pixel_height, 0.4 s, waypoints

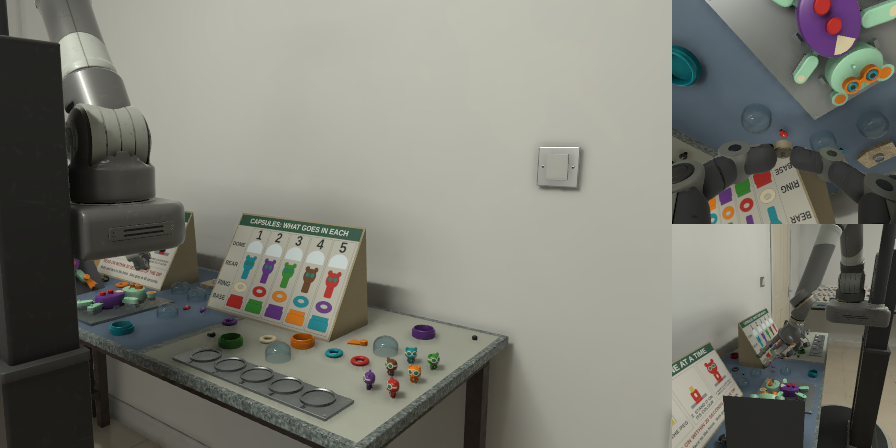R -485 315 1357, 33 94 12, -18 -6 98, 11, tips 0 -19 158, 30 115 164, 0 16 160, -30 115 164. Base. Camera 441, 0 15 99, 100 -1 0

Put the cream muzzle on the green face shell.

R132270098501448501496t500502499i500500500m500499499r500500500 B500500500
